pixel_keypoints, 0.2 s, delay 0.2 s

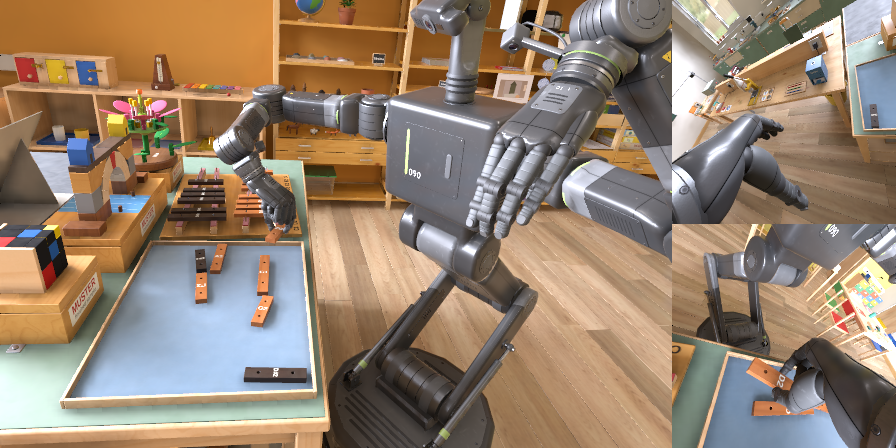R -141 8 1063, -7 90 44, 96 17 -21, 10, tips 15 30 124, 15 65 125, 6 44 68, -10 41 60, -22 41 54. L 194 -19 487, -7 89 44, 76 -24 60, 96, tips 15 12 123, 21 -106 124, 4 -106 125, -13 -107 122, -28 -104 102. Base. Camera 586, 7 -90 -44

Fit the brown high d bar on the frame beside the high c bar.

R427409574425473572431475571t500505499i500494499m500500500r499500500l500500500 L698309501 B500500500
